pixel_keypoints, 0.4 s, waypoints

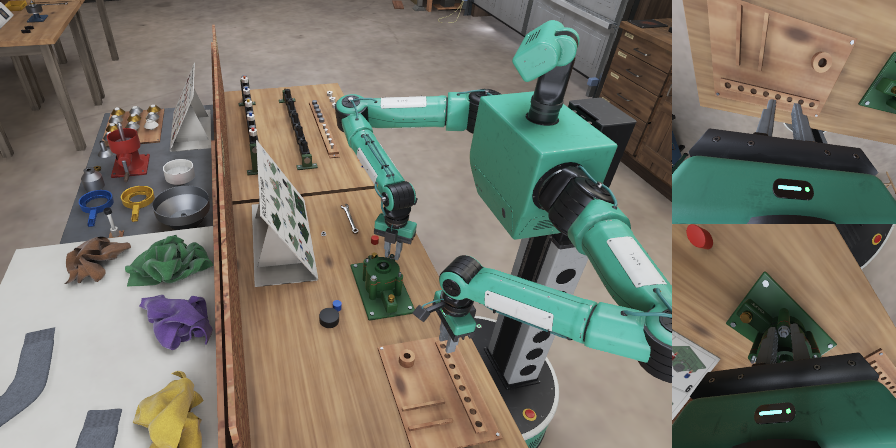R 167 88 1473, -1 78 62, 91 26 -32, 20. L 256 272 1150, 0 78 62, -27 -60 75, 24. Base. Camera 1083, 1 -78 -62

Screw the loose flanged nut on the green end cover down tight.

R558495500549541498562545502 L617620501605663500614685500 B500501500
